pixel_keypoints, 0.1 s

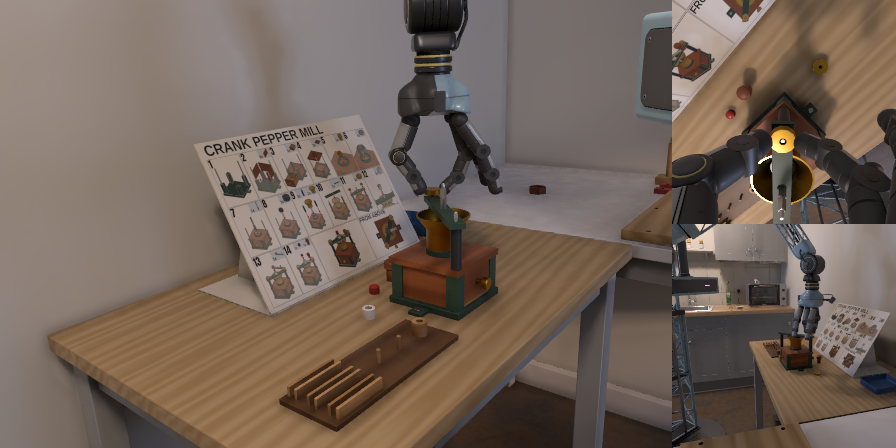R 163 -70 981, 5 96 27, 100 -5 1, 20, tips 0 -24 175, 30 97 175, 0 20 177, -30 95 176. Base. Camera 1212, -6 -96 -28

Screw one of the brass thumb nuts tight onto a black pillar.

R594326500588435505604436494t500509498i500498501m500486495r500500500 B500500500
